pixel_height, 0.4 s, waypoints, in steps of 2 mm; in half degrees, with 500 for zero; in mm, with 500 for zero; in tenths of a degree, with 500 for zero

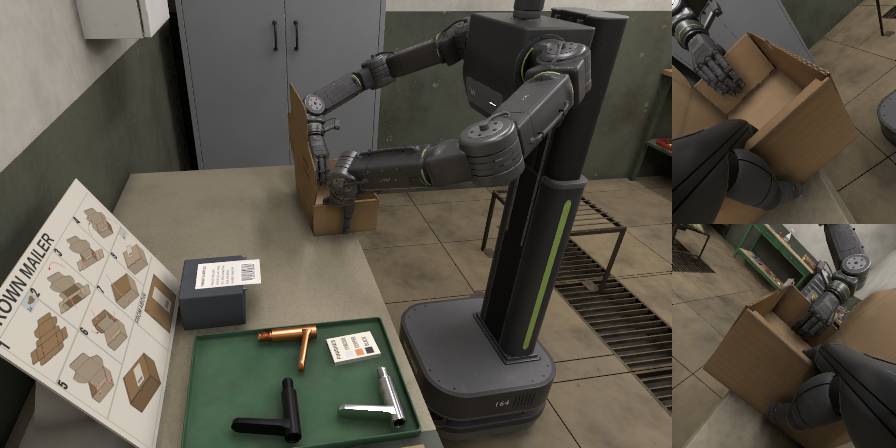R -28 564 1222, 4 99 -16, 20 -17 -96, 35, tips 14 34 104, 17 83 104, 3 80 109, -11 79 104, -23 83 88. L 30 583 981, 4 100 -6, 23 -7 -97, 5, tips 14 -30 105, 17 -47 104, 4 -47 104, -10 -49 102, -24 -46 92. Base. Camera 1398, 1 51 86, 100 -2 0

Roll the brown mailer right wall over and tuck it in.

R321177417499501499479t502526486i501498501m499486499r500498500l500499501 L344232400500500496496t501485494i500504499m500502500r500500500l501502500 B500500500
